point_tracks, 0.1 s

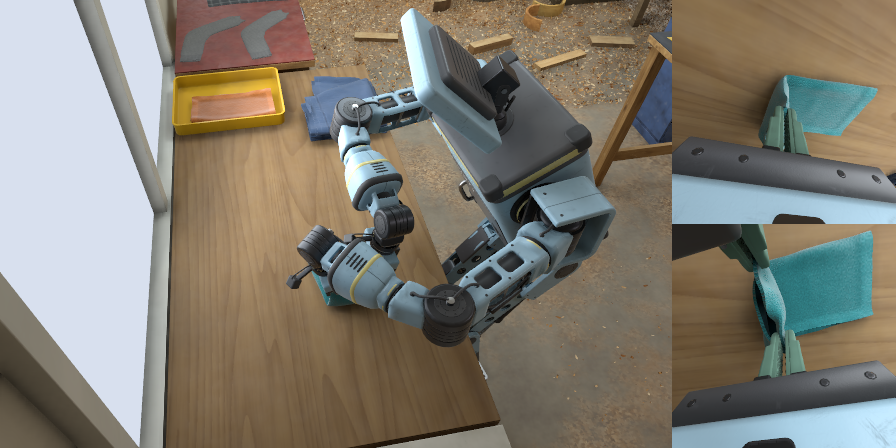R 84 124 1364, -22 62 75, -33 -77 54, 6. L -5 154 1338, 16 51 84, -32 -78 53, 4. Base. Camera 1198, 0 -66 -75
0: (381.6, 244.0, 1.273)
1: (370.0, 276.2, 1.357)
2: (366.3, 267.8, 1.371)
10: (324.5, 263.6, 1.236)
11: (331.6, 281.1, 1.344)
12: (334.7, 289.2, 1.331)
base: (0.000, 0.000, 0.000)

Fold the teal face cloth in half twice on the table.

0: (381.3, 244.0, 1.274)
1: (369.6, 276.0, 1.357)
2: (366.1, 267.9, 1.371)
10: (324.2, 263.5, 1.237)
11: (331.5, 281.2, 1.344)
12: (334.4, 288.9, 1.332)
base: (-0.001, 0.023, -0.002)
